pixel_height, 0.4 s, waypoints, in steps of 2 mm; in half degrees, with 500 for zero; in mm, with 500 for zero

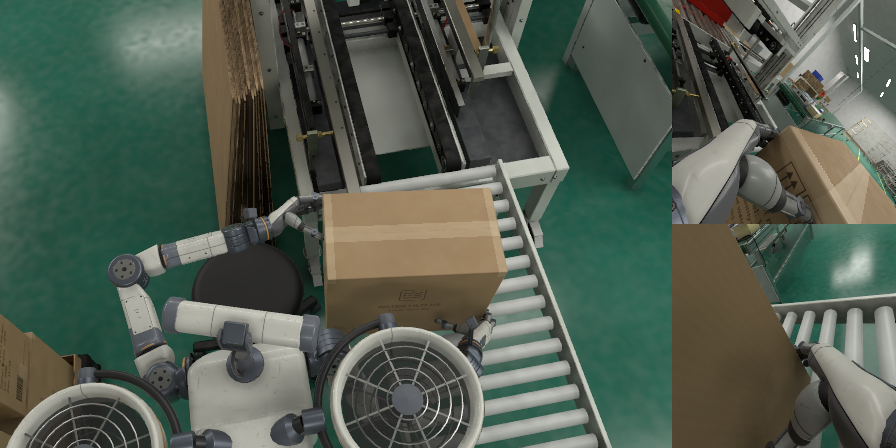R 315 1624 648, -38 58 72, 92 26 28, 96, tips 15 -24 116, 21 116 117, 4 117 118, -12 117 115, -28 116 94. L -43 1390 811, 97 16 -20, -19 -4 -98, 96, tips 18 7 125, 22 -105 124, 4 -106 125, -13 -107 122, -28 -104 102. Camera 2335, -1 87 50, 100 1 0

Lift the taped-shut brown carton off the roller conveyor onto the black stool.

R452313356501495502500t500500500i501488505m501484504r500496502l500500500 L320218474500498500487t507484503i500515503m500499500r500500500
